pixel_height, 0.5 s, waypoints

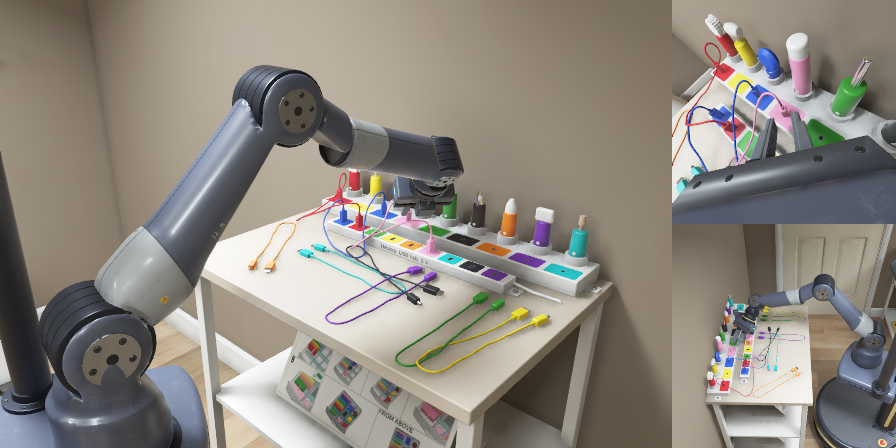R 155 410 1103, -9 66 74, 99 1 11, 23. Base. Camera 481, 0 37 93, 100 0 0

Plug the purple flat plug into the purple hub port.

R414189120467449489500 B500500500
